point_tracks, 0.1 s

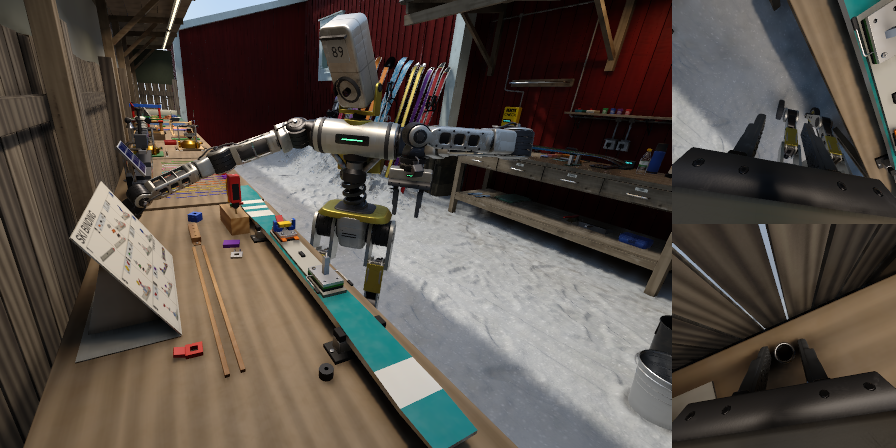R -757 74 1071, -60 79 13, -27 -36 89, 39. L 196 -36 911, -6 93 36, -96 -15 25, 50. Base. Camera 515, 6 -93 -36
0: (124.9, 216.8, 1.055)
1: (103.1, 249.3, 1.045)
2: (109.4, 241.8, 1.097)
10: (410.4, 168.0, 0.868)
11: (392.0, 208.6, 0.920)
12: (417.2, 212.1, 0.902)
base: (0.000, 0.000, 0.000)

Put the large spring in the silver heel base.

0: (124.9, 216.8, 1.055)
1: (105.2, 246.8, 1.062)
2: (107.3, 244.2, 1.080)
10: (410.4, 168.0, 0.868)
11: (392.0, 208.6, 0.920)
12: (417.2, 212.2, 0.902)
